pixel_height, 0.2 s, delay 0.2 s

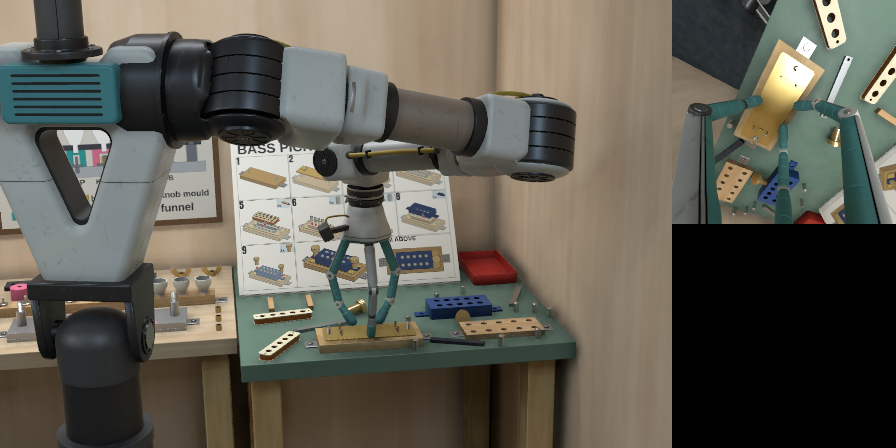R 34 624 1616, -1 100 1, -12 -1 99, 48, tips 0 -44 199, 21 11 199, -21 11 199. Base. Camera 653, -1 27 96, 100 3 0

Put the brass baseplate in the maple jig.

R366320029500500500518t500486500i508504500m492504500 B500500500
